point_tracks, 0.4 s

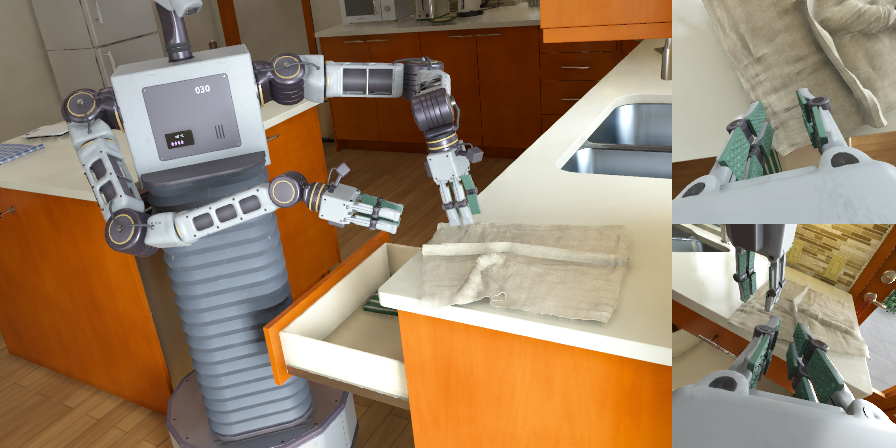R 117 -14 1416, 95 26 -17, -27 42 -87, 20. L 274 -26 1433, 33 90 27, -47 41 -78, 44. Camera 1546, -14 -91 -39
0: (336.2, 201.5, 1.436)
1: (392.1, 212.4, 1.434)
2: (388.4, 220.1, 1.399)
10: (447.1, 158.8, 1.400)
11: (458.5, 217.0, 1.408)
12: (468.0, 205.2, 1.457)

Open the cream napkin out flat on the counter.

0: (336.5, 201.9, 1.436)
1: (392.4, 212.9, 1.433)
2: (388.7, 220.7, 1.398)
10: (448.6, 171.1, 1.411)
11: (459.6, 228.9, 1.420)
12: (469.0, 216.7, 1.469)
